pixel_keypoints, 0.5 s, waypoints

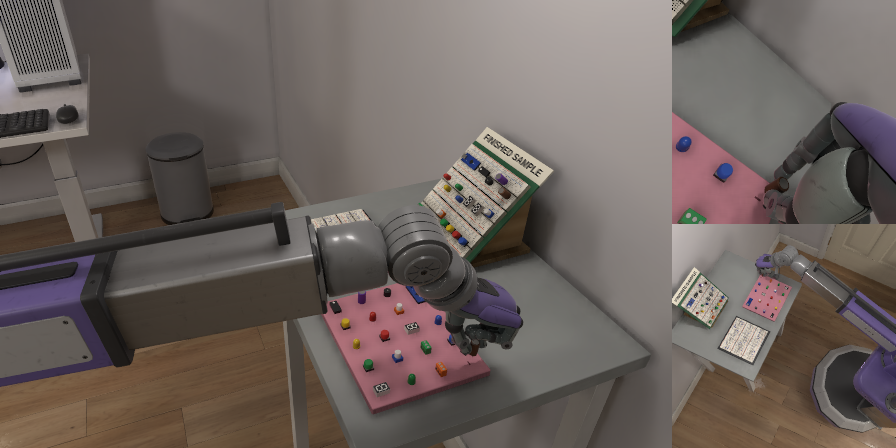R 182 159 709, 1 83 56, 94 -20 28, 0, tips 15 38 122, 16 63 122, 6 34 79, -8 30 71, -17 31 63. Camera 1379, -1 -83 -56

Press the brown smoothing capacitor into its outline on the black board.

R633530521615639519628633519t500504499i499498500m500500501r500500498l500500501
